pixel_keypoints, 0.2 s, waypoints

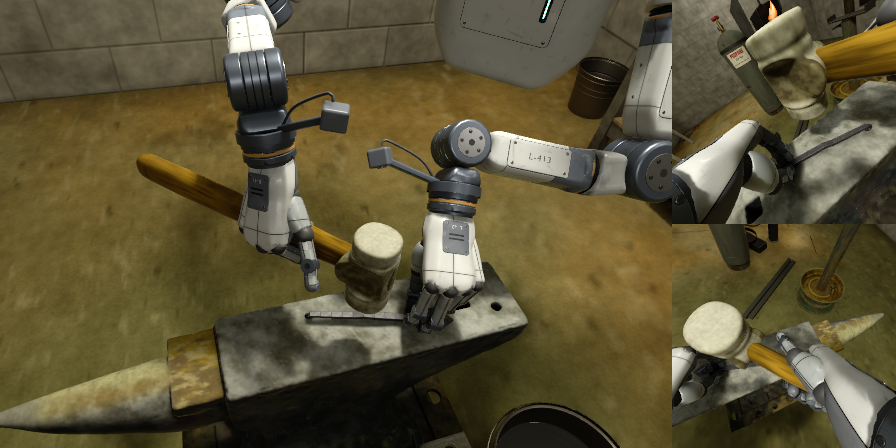R -25 34 612, 46 46 75, -43 86 -27, 0, tips 64 97 78, 21 33 77, 5 30 64, -11 30 57, -27 33 62. L 101 116 631, -24 78 58, -8 -61 79, 4, tips 16 -38 123, 23 -56 124, 6 -58 124, -10 -43 56, -22 -42 51. Camera 539, 6 -70 -71

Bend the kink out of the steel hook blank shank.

R418448476483514473477536471t500499502i500497489m500503494r500503496l500501497 L610528501575623499578640504t501494498i500502499m500504498r500501501l501501501
